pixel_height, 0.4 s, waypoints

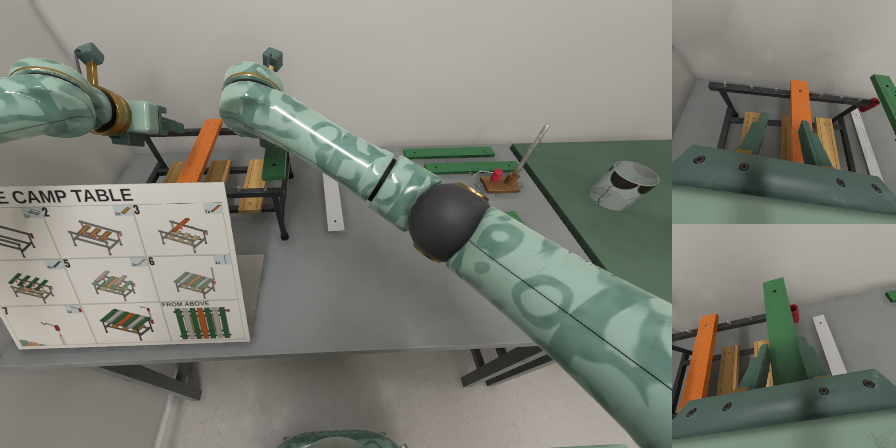R -121 317 505, -6 66 75, 100 1 7, 39. L -344 309 500, 7 65 76, 100 0 -9, 43. Base. Camera 541, 0 78 63, 100 0 0

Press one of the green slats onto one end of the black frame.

R265137207500505501490 L164126232 B500500500
